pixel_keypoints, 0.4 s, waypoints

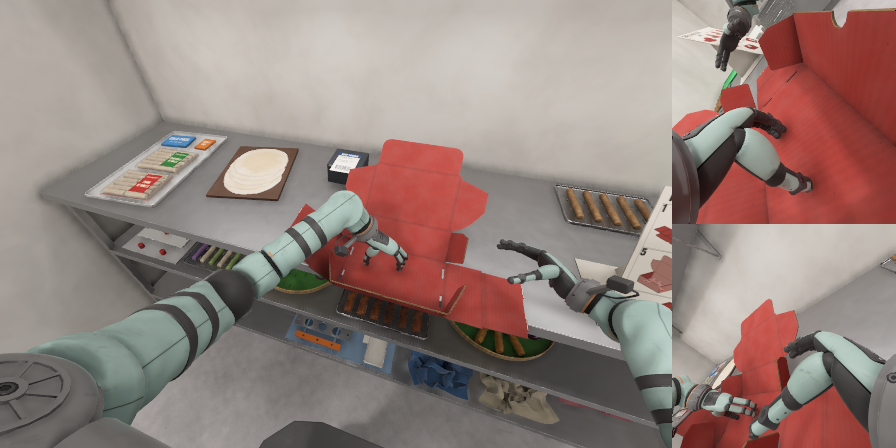R 352 72 565, -94 -14 31, 34 -56 76, 81, tips 10 -19 100, 18 89 104, 3 90 105. L 120 103 700, 4 67 74, -99 -9 14, 68, tips 12 2 104, 18 -79 105, 4 -79 105. Base. Head 19 41. Camera 1441, -2 -71 -70

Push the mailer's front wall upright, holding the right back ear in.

R708531595649539593645501585t500500500i500500500 L549517511530559509560565511t501497501i500502501m500499500 B500500500 E499500
